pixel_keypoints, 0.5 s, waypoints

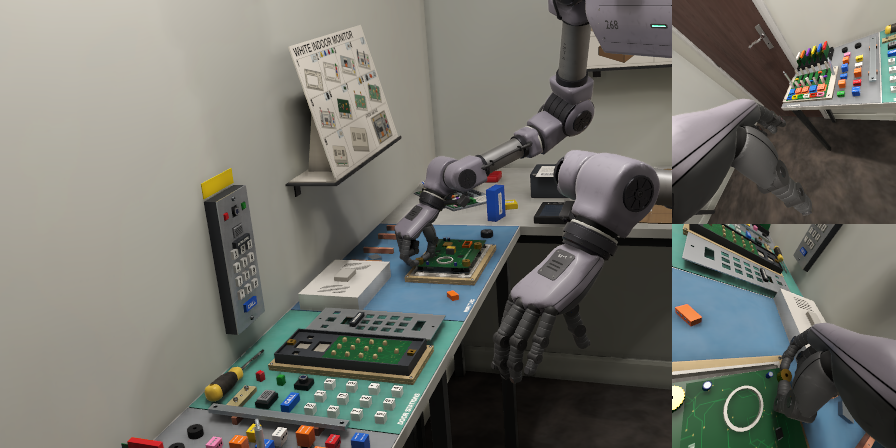R 192 95 1874, 12 95 30, -89 23 -40, 4, tips 14 32 108, 22 57 109, 5 44 69, -11 40 61, -27 38 56. L 257 159 1004, 11 95 30, 93 -21 31, 96, tips 15 12 123, 26 -105 124, 5 -106 125, -16 -106 122, -40 -102 103. Base. Camera 706, -11 -95 -30

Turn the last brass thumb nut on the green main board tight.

R576486501584558499578559504t504517492i499483489m500500495r500501496l500501497 L701555500 B500500500
